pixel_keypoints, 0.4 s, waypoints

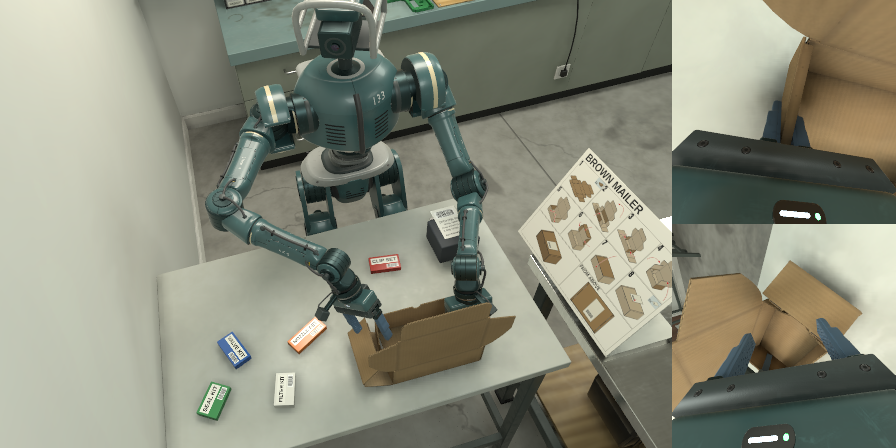R 86 256 1269, 44 79 44, -69 -1 72, 87. L 350 288 1379, 16 87 46, -97 23 -11, 9. Base. Camera 1284, -8 -65 -76

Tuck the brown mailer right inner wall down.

R502616509548662503513671499 L630616513629670514636668513 B500500500
